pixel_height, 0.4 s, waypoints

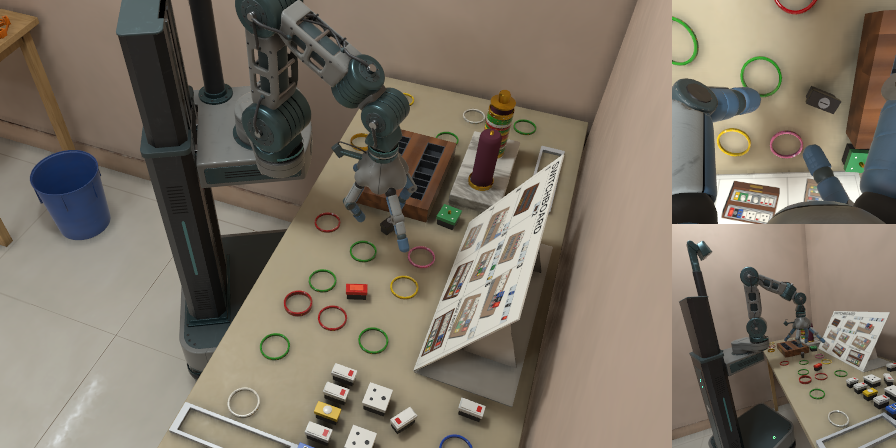R 90 1018 968, 0 100 1, 94 -1 35, 64, tips 0 -42 157, 124 0 139, 0 41 157, -123 0 138. Base. Camera 1134, 0 74 67, 100 0 0

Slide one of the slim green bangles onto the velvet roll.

R363233064499504500501t500500500i500500500m500501500r499500500 B500500500
